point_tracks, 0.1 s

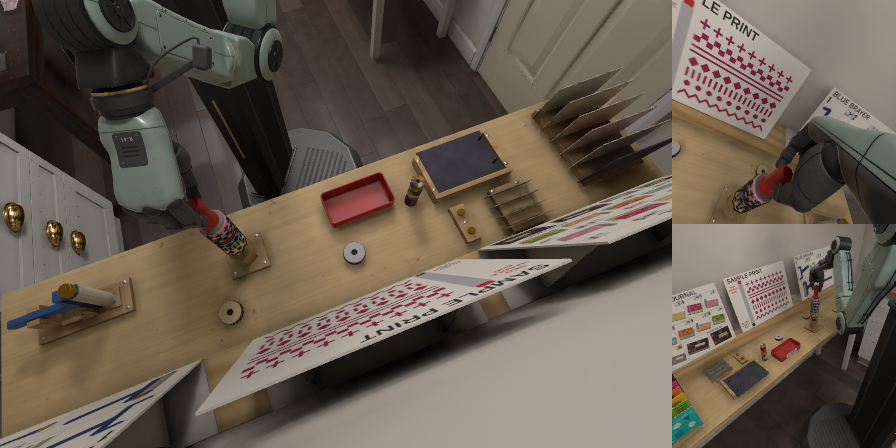R -217 -25 517, 4 36 93, 9 93 -37, 9, tips 13 35 149, 26 74 151, 8 53 85, -13 49 76. Base. Camera 740, -4 -36 -93
0: (152.1, 166.8, 0.405)
1: (195.5, 198.5, 0.523)
2: (194.4, 215.7, 0.512)
3: (0.013, 0.035, 0.149)
4: (0.026, 0.074, 0.151)
5: (0.008, 0.053, 0.085)
6: (-0.013, 0.049, 0.076)
base: (0.000, 0.000, 0.000)

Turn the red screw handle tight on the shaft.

0: (152.1, 166.7, 0.406)
1: (195.3, 201.0, 0.521)
2: (194.6, 212.8, 0.514)
3: (0.021, 0.038, 0.148)
4: (0.022, 0.071, 0.149)
5: (0.008, 0.053, 0.084)
6: (-0.013, 0.049, 0.075)
